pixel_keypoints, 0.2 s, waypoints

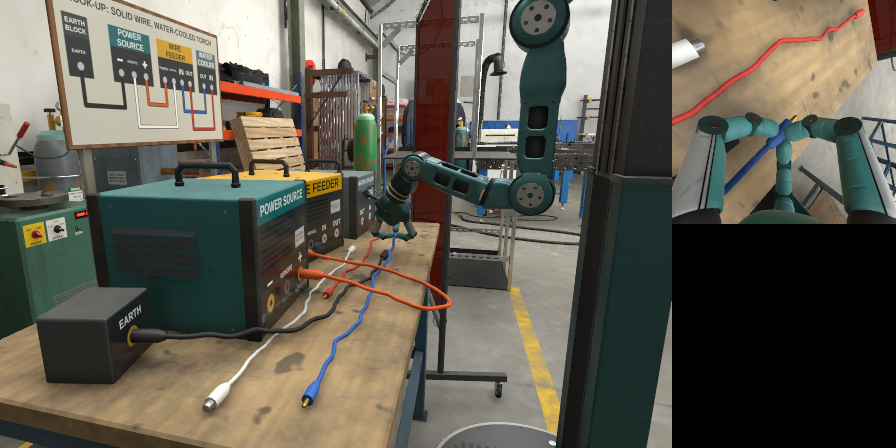R 168 31 1206, 16 64 75, 93 -34 9, 12, tips 0 -16 137, 8 5 134, -15 9 137. Base. Camera 344, -1 -98 -22

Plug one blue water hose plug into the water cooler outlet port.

R556472500555516500561512499t500506496i499500501m509494493 B500500500
